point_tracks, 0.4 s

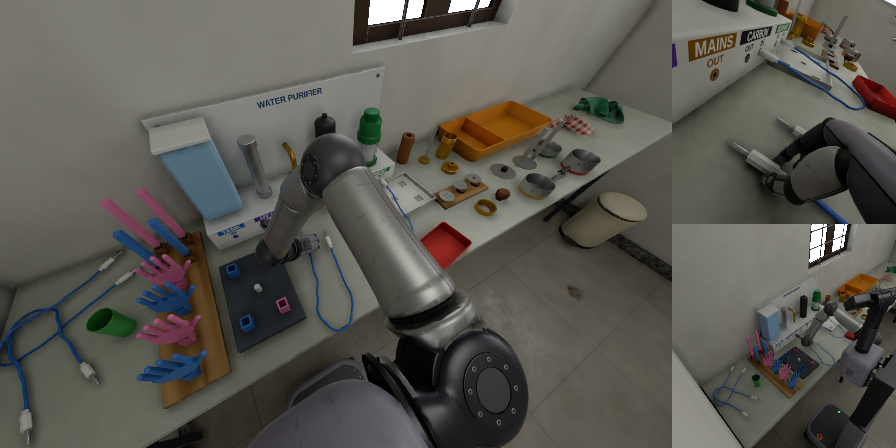R -94 65 716, -16 23 96, 93 -29 23, 3, tips 13 28 104, 13 49 105, 5 37 59, -8 34 53. Base. Head -29 53. Camera 623, 0 -60 -80
0: (307.2, 237.1, 0.601)
1: (302.1, 244.5, 0.714)
2: (308.9, 242.3, 0.719)
3: (0.013, 0.028, 0.104)
4: (0.013, 0.049, 0.105)
5: (0.005, 0.037, 0.059)
6: (-0.008, 0.034, 0.053)
base: (0.000, 0.000, 0.000)
head: (-0.505, 0.924)

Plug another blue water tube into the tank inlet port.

0: (304.7, 227.9, 0.557)
1: (300.3, 237.1, 0.670)
2: (306.7, 235.1, 0.674)
3: (0.015, 0.037, 0.101)
4: (0.015, 0.041, 0.102)
5: (0.005, 0.037, 0.055)
6: (-0.008, 0.034, 0.050)
head: (-0.508, 0.924)
